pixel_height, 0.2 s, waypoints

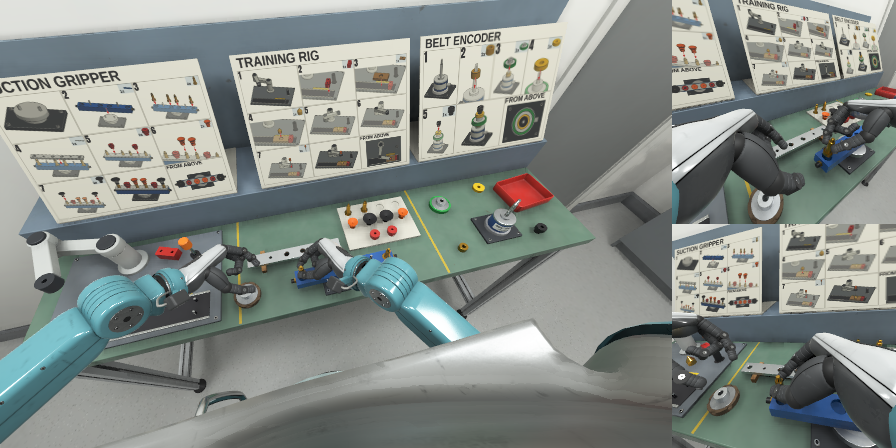R -76 525 251, -74 67 -10, -13 0 99, 0, tips 15 36 124, 16 58 125, 7 45 65. L -178 503 227, 67 74 2, 3 0 -100, 27, tips 15 -18 124, 16 -76 125, 6 -43 75. Base. Head -14 54. Camera 615, 0 81 58, 100 0 0

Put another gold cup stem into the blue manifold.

R301269089500500500499t500505499i500496499m500500500 L251274112500500500501t500500500i500500500m500499500 B500500500
